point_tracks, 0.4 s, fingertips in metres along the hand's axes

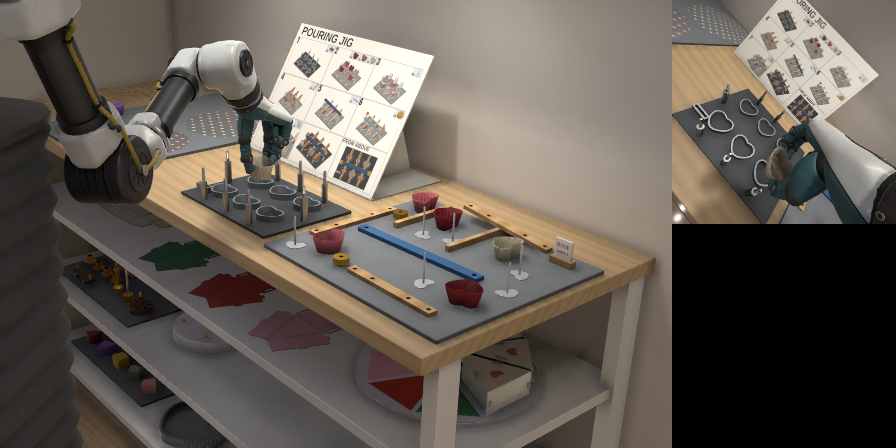R -135 -111 1663, -3 92 39, 56 -31 77, 39, tips 15 18 124, 24 75 125, 6 68 124, -10 43 56, -22 42 51. Base. Camera 1447, 1 -92 -38
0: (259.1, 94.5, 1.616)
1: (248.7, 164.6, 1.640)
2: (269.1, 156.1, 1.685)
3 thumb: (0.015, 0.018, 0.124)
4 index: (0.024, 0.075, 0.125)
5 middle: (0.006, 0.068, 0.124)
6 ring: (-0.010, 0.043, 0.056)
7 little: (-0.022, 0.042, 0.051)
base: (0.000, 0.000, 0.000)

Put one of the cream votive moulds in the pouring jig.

0: (243.9, 106.5, 1.683)
1: (239.1, 173.2, 1.710)
2: (248.4, 165.9, 1.748)
3 thumb: (0.016, 0.029, 0.123)
4 index: (0.023, 0.066, 0.124)
5 middle: (0.006, 0.066, 0.124)
6 ring: (-0.010, 0.042, 0.056)
7 little: (-0.021, 0.042, 0.051)
